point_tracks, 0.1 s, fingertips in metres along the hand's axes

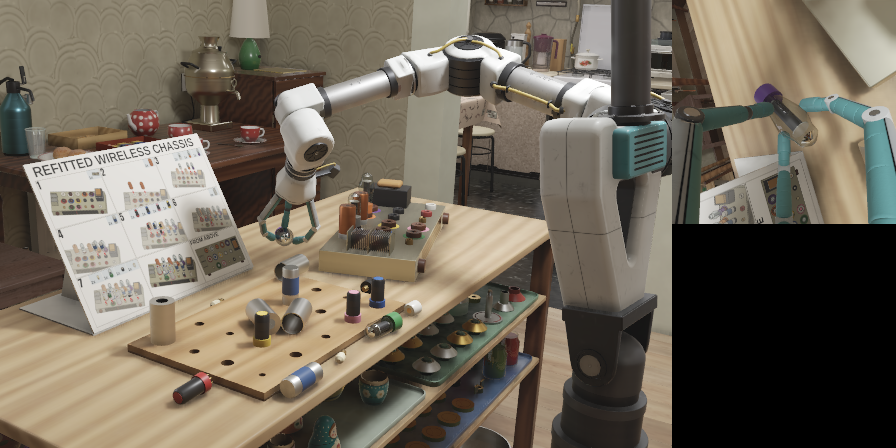R -108 18 1648, -20 59 78, -2 79 -61, 34, tips 0 -19 197, 23 13 199, -21 12 199. Base. Camera 548, 3 -96 -28
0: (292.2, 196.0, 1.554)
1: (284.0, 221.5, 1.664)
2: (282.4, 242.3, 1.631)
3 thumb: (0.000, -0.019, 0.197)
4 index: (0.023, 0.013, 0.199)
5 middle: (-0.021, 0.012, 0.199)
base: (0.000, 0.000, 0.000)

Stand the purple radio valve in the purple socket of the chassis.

0: (292.6, 184.8, 1.547)
1: (283.9, 213.6, 1.653)
2: (283.3, 228.7, 1.630)
3 thumb: (0.000, -0.015, 0.196)
4 index: (0.003, 0.007, 0.193)
5 middle: (-0.002, 0.007, 0.193)
